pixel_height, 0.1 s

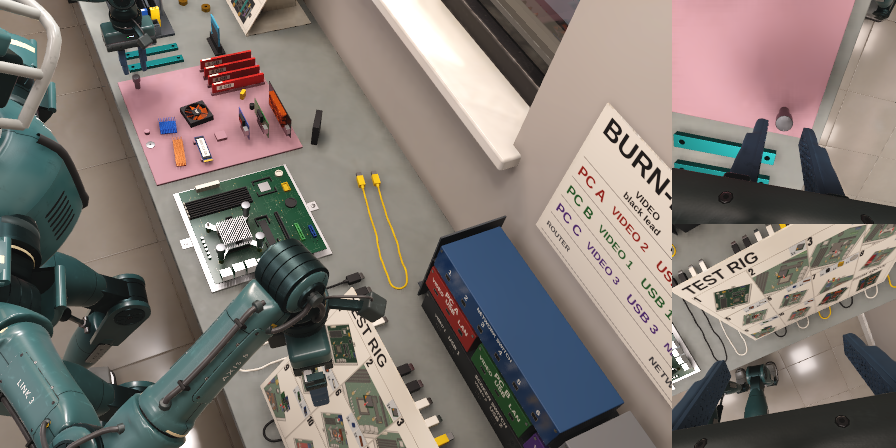R 54 807 382, 17 98 4, 22 0 -98, 110. L -360 1104 1240, 0 100 0, -91 0 -42, 31. Base. Camera 1170, 9 80 59, 99 -11 0

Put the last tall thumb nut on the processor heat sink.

R310354362 L135072046500500500500 B500500500
